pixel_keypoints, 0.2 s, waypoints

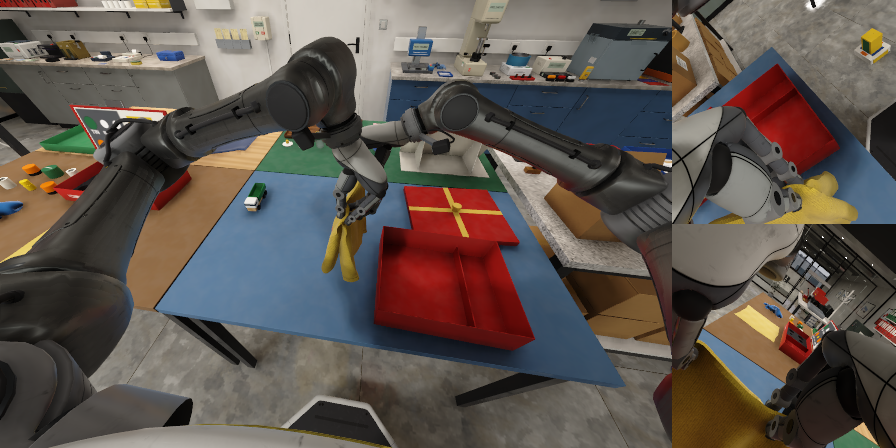R 48 -113 533, -29 62 73, -94 -33 -9, 2, tips 16 35 135, 26 52 135, 5 55 136, -11 53 132. L 24 -18 442, -28 63 72, -94 -33 -9, 1, tips 17 -39 135, 27 -54 136, 8 -57 136, -11 -52 131. Base. Head 9 46. Camera 629, 0 -69 -72

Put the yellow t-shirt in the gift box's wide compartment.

R556361490533433491528429491t504535486i493483492m500488494r500499500 L556415485521486489528490489t504467485i494518491m498511495r500500500 B500500500 E500500
